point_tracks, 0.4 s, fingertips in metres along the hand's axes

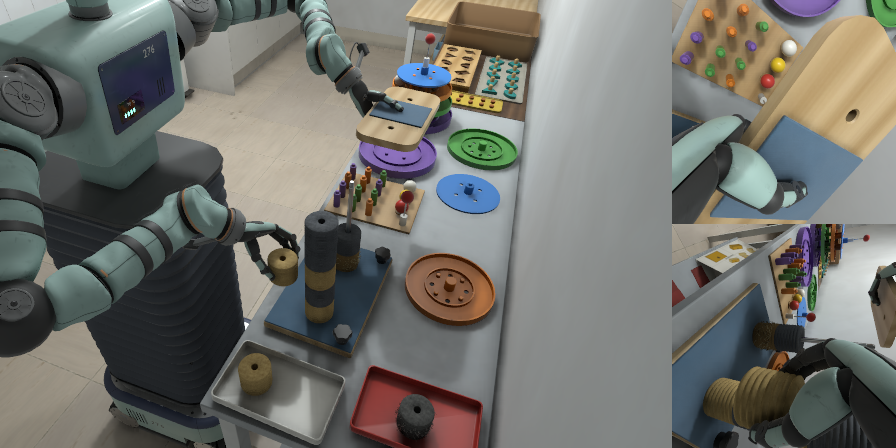R -103 76 873, 50 83 26, 56 -54 63, 48, tips 13 8 105, 18 69 105, 3 69 105. L 135 -239 1012, 88 35 -33, 5 -74 -67, 15, tips 13 -25 104, 18 -53 105, 4 -53 105. Base. Camera 787, 4 -74 -67
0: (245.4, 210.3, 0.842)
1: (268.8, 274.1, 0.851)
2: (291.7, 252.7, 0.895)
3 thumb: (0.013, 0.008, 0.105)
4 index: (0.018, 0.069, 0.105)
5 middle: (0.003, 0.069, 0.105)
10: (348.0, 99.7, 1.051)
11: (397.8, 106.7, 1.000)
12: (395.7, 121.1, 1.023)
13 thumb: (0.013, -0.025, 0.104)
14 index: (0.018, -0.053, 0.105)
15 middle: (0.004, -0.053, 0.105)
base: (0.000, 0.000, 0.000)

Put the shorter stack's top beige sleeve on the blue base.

0: (244.4, 243.2, 0.870)
1: (269.4, 302.3, 0.883)
2: (287.1, 284.9, 0.918)
3 thumb: (0.014, 0.025, 0.103)
4 index: (0.018, 0.059, 0.104)
5 middle: (0.003, 0.062, 0.104)
10: (347.9, 99.6, 1.050)
11: (397.4, 109.6, 1.005)
12: (396.1, 117.9, 1.018)
13 thumb: (0.013, -0.039, 0.100)
14 index: (0.017, -0.042, 0.102)
15 middle: (0.004, -0.046, 0.102)
